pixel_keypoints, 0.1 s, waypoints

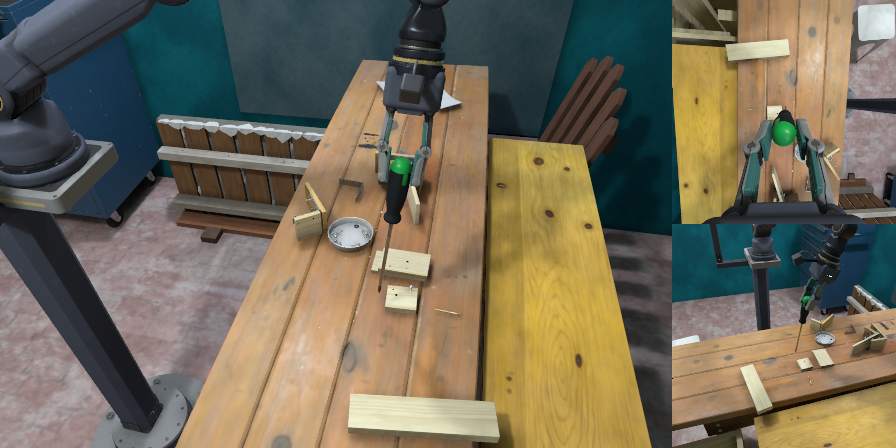R 87 -71 664, -10 91 39, -98 -15 10, 30. Camera 668, -5 -75 -66

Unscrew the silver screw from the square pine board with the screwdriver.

R584284483583421496568418495
